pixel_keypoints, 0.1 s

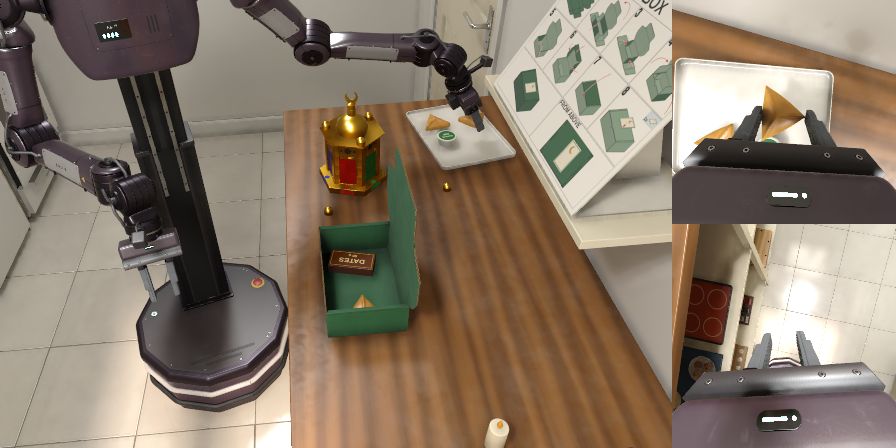R -344 136 1140, 18 92 34, -93 27 -24, 35. L 383 -288 1573, 45 60 66, 24 63 -74, 62. Base. Camera 1796, -4 -74 -67

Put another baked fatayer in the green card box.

R312518500 L615292472637353472625333470 B500500500
